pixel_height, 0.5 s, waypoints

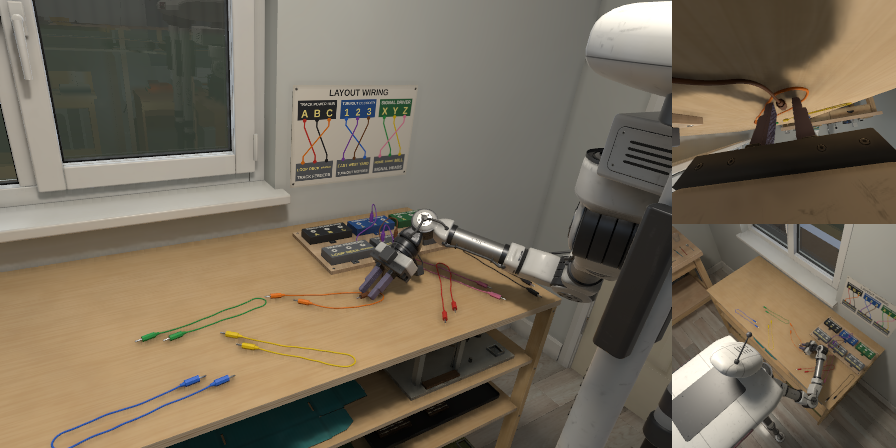R 123 599 935, -61 63 -47, 62 1 -78, 23. Base. Camera 616, 3 41 91, 100 -7 0

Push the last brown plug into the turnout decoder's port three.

R366290016500500499477 B500500500
